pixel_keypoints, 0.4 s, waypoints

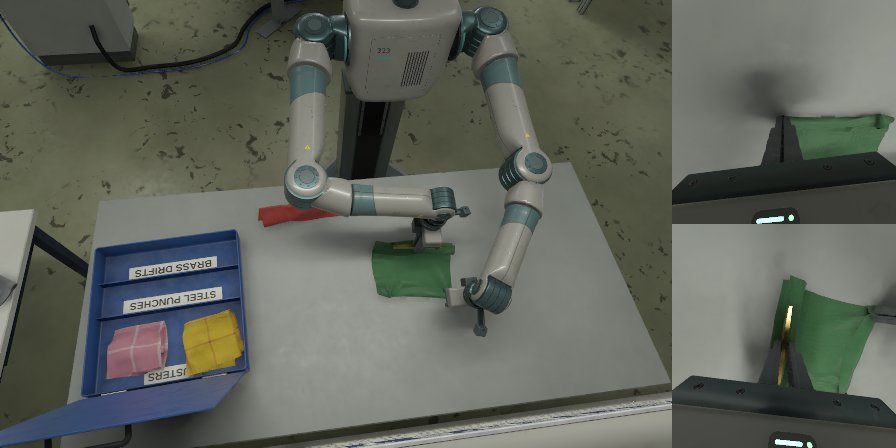R 250 67 1255, -4 45 89, 2 89 -45, 13. L 336 207 1193, -7 18 98, -99 9 -9, 2. Base. Camera 2045, 4 -45 -89

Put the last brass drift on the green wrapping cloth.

R590505500580522502581540498 L630605500612606501617605500 B500500500
